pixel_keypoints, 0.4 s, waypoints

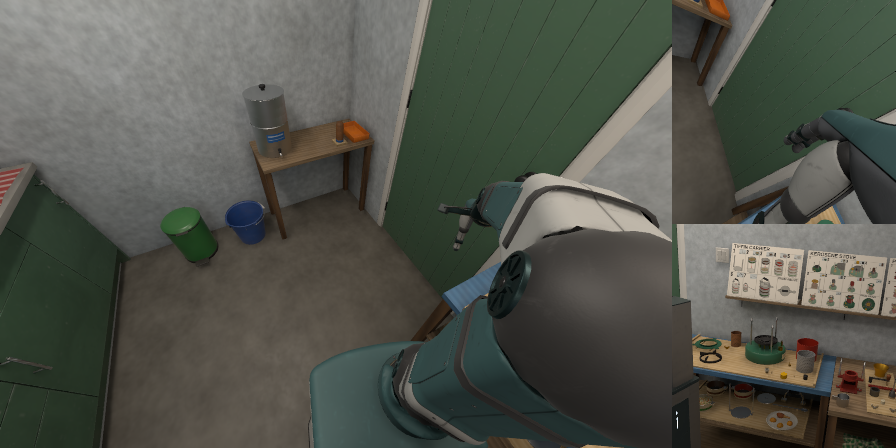R 341 19 655, 1 66 75, 49 -65 57, 96, tips 15 -12 123, 21 106 124, 4 106 125. Base. Camera 773, 0 -66 -75

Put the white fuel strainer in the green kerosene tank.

R643460500619531500627489500t500500500 B441506389
